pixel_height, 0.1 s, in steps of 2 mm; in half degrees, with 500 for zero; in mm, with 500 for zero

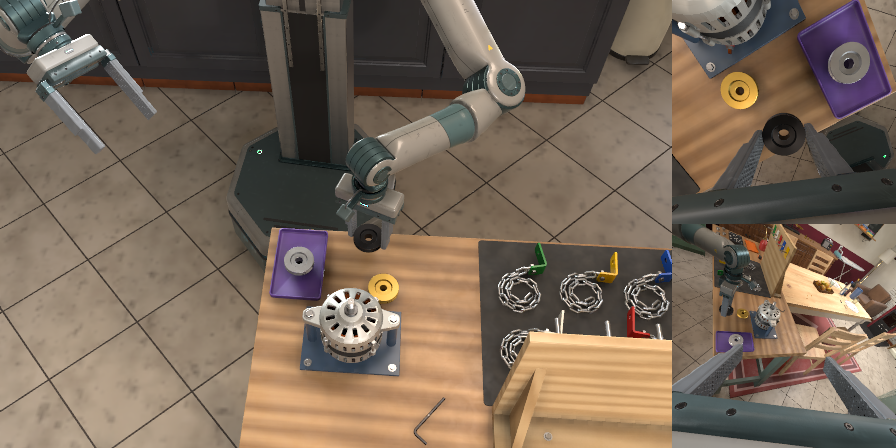R -398 953 815, 61 56 -55, -44 -34 -83, 128. L 37 1294 795, 0 100 0, -90 0 43, 65. Camera 2215, -2 84 54, 100 3 0

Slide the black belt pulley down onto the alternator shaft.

R122127631 L365238487500496500490
